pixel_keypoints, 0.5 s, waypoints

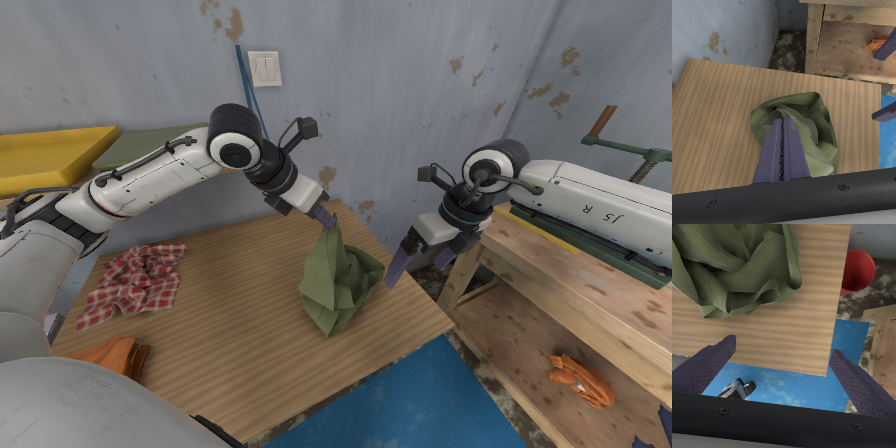R 172 102 480, -14 69 71, 91 -19 37, 128. L -18 -7 494, 41 39 82, 70 44 -56, 2. Base. Head 26 37. Camera 1382, 0 -80 -61

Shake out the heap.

R606515500 L484397400515444438503438441 B500500500 E499499
